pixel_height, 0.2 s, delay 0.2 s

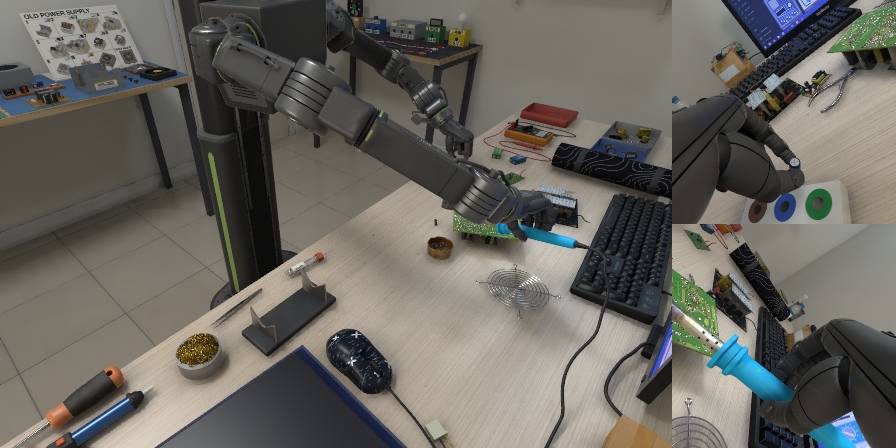R 354 438 607, 46 89 4, 68 -38 62, 16, tips 13 23 104, 18 51 106, 3 51 105, -11 51 102, -23 47 92. L 331 488 987, 11 97 -22, -79 23 57, 0, tips 13 -30 104, 14 -48 105, 6 -37 57, -8 -34 51, -18 -34 46. Base. Camera 553, 0 57 82, 100 1 0

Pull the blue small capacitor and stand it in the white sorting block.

R527229115500500500485t499514496i499492497m500496498r501499500l500500500 L464158065473482526499t501497499i501505498m500500500r500500500l500500500
